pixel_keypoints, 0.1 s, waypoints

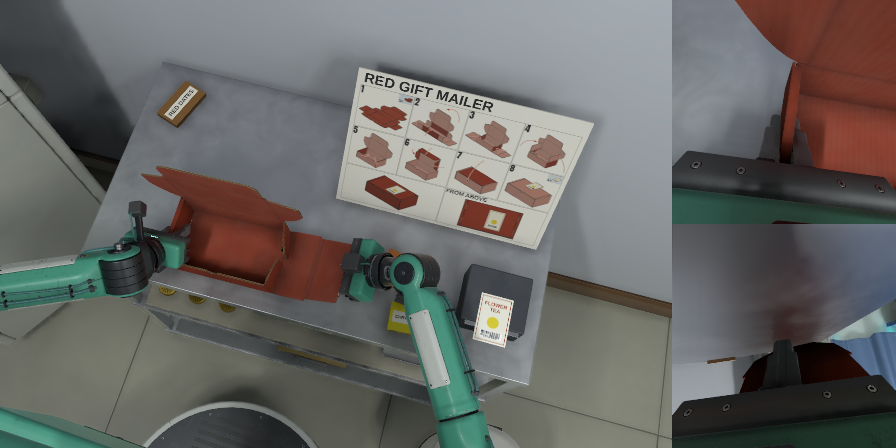R -29 86 1283, -81 -1 58, -25 90 -34, 0. L -310 11 1308, 25 -33 91, 96 22 -18, 9. Base. Camera 1263, 1 -35 -94

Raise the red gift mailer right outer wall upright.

R524565487476547491472567490 L322542501352509503343505500 B500500500
